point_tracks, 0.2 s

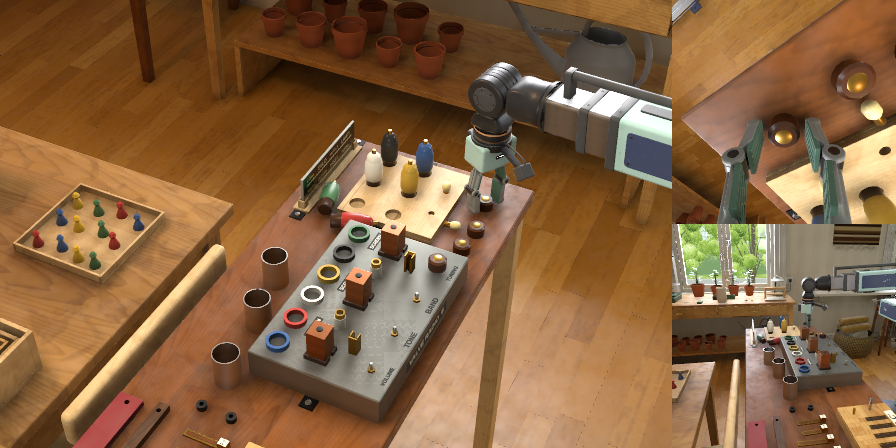R 263 -45 1865, 2 76 65, -85 36 -39, 41. Base. Camera 1204, -1 -76 -65
0: (489.9, 142.6, 1.787)
1: (498.0, 191.7, 1.877)
2: (470.7, 203.7, 1.853)
base: (0.000, 0.000, 0.000)

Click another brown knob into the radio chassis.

0: (489.9, 142.6, 1.787)
1: (489.1, 195.5, 1.869)
2: (479.8, 199.6, 1.861)
